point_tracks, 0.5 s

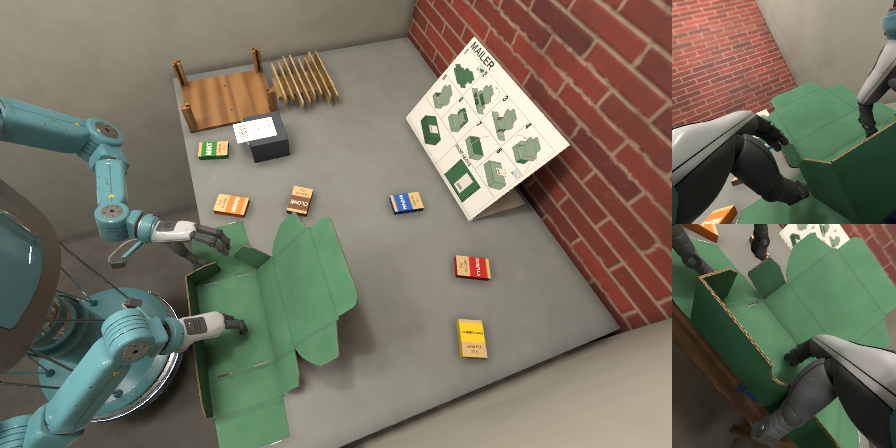R -271 253 783, -7 57 82, 90 -32 30, 96, tips 16 -8 122, 22 106 124, 4 107 125. L -289 75 828, 60 59 54, -80 44 41, 62, tips 15 -8 124, 21 -85 126, 4 -85 125. Base. Camera 1617, 5 -50 -87
0: (200.2, 317.8, 0.685)
1: (186.4, 347.9, 0.766)
2: (238.7, 326.3, 0.801)
3: (0.016, -0.008, 0.122)
4: (0.022, 0.106, 0.124)
5: (0.004, 0.107, 0.125)
10: (168.4, 224.8, 0.764)
11: (201.1, 261.5, 0.845)
12: (223.8, 247.6, 0.811)
13: (0.015, -0.008, 0.124)
14: (0.021, -0.085, 0.126)
15: (0.004, -0.085, 0.125)
base: (0.000, 0.000, 0.000)

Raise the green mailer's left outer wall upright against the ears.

0: (202.9, 318.9, 0.694)
1: (186.2, 349.1, 0.771)
2: (238.4, 328.1, 0.810)
5: (0.004, 0.101, 0.127)
10: (160.8, 218.6, 0.767)
11: (187.5, 250.7, 0.869)
12: (217.6, 232.1, 0.846)
13: (0.015, -0.001, 0.125)
14: (0.021, -0.093, 0.126)
15: (0.004, -0.093, 0.125)
